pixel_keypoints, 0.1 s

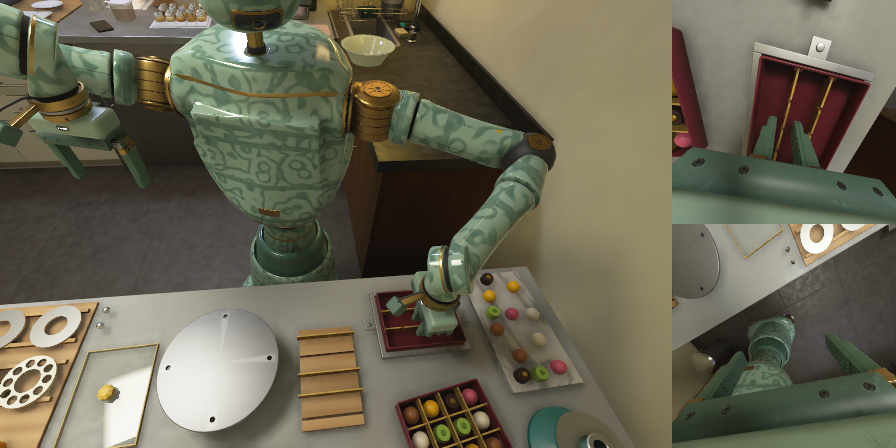R -397 -87 552, -4 66 75, -99 -14 7, 110. L 176 210 659, -4 66 75, -11 -75 65, 22. Base. Camera 659, 4 -66 -75

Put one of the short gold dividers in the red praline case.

R234331500 L595596460576626466582654465 B500500500
